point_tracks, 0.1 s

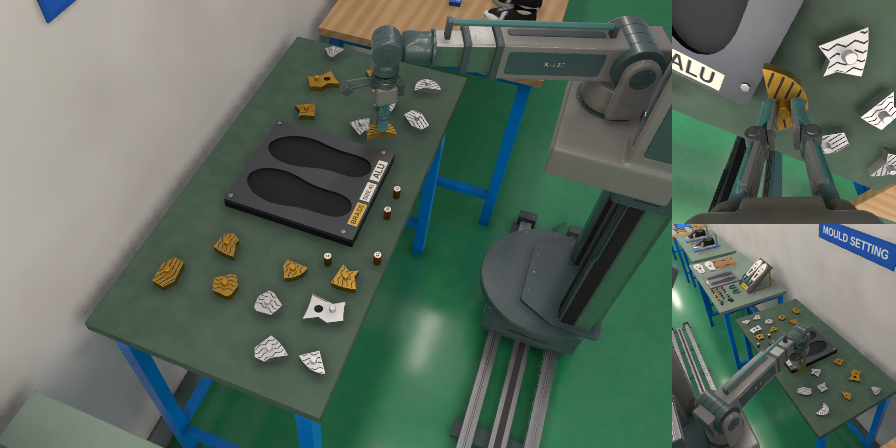R 115 -257 1549, 1 61 79, -19 -77 60, 13. Base. Camera 2009, -1 -61 -79
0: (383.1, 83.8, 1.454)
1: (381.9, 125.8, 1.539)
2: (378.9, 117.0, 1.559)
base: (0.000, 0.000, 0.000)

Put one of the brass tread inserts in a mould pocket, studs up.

0: (373.9, 92.6, 1.407)
1: (370.7, 133.5, 1.496)
2: (372.7, 128.1, 1.508)
